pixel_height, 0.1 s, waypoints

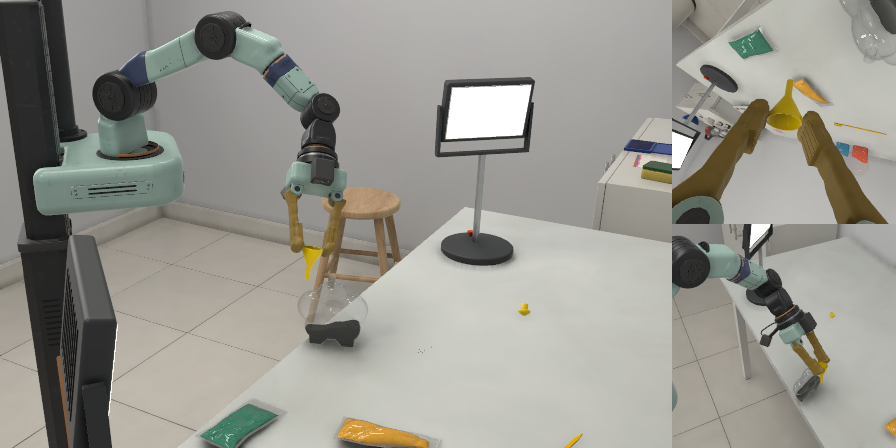R -31 432 1061, -3 72 -69, 95 23 19, 29. Camera 622, 0 35 94, 100 -1 0

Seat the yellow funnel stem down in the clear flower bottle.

R317235195486501489495
